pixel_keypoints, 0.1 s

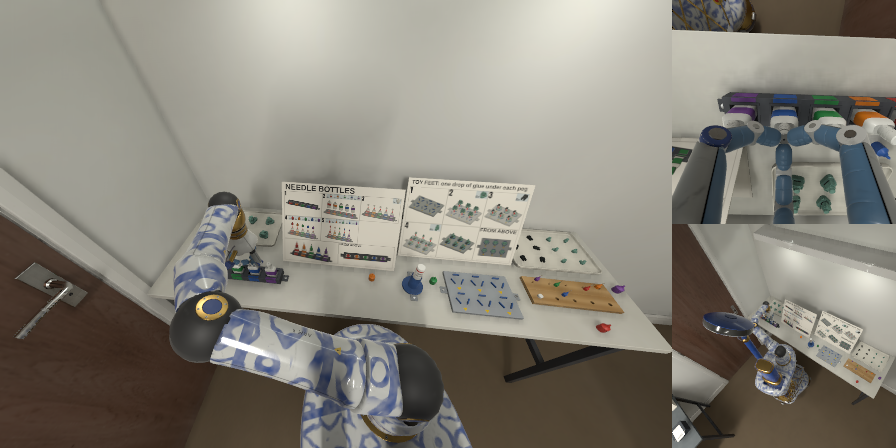R -286 128 757, 0 69 72, -83 -41 39, 9, tips 0 -12 133, 11 6 132, -10 6 132. Base. Camera 1507, 0 -69 -73

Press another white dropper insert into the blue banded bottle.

R404522505417558507413554501t500515488i482488483m518490484
